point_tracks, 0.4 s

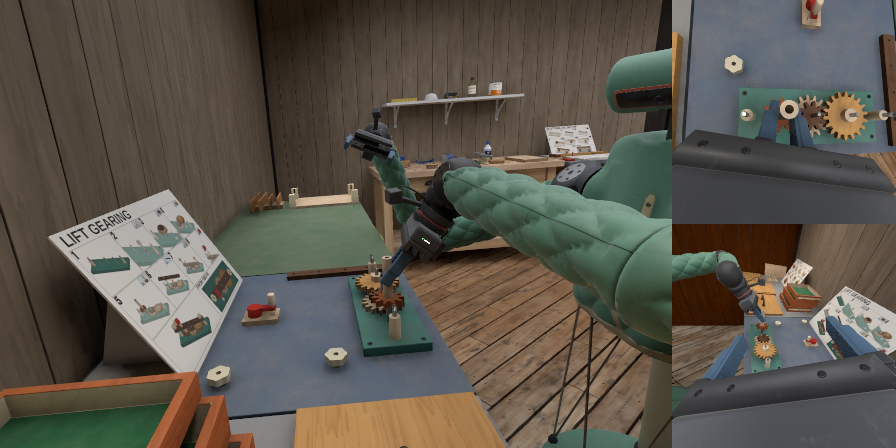R 85 -191 958, -21 42 -88, -93 -35 5, 110. L 96 97 666, -54 79 29, 14 -26 96, 16. Base. Camera 380, -7 -97 -25
0: (372.2, 141.3, 1.064)
1: (389.9, 159.7, 0.954)
2: (344.2, 142.9, 0.961)
10: (426.4, 224.2, 0.631)
11: (386.9, 271.6, 0.683)
12: (386.9, 279.4, 0.649)
base: (0.000, 0.000, 0.000)

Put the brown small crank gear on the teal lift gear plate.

0: (372.2, 141.3, 1.064)
1: (389.8, 159.7, 0.955)
2: (344.1, 143.0, 0.961)
10: (426.6, 236.9, 0.637)
11: (387.4, 284.7, 0.681)
12: (387.4, 289.3, 0.662)
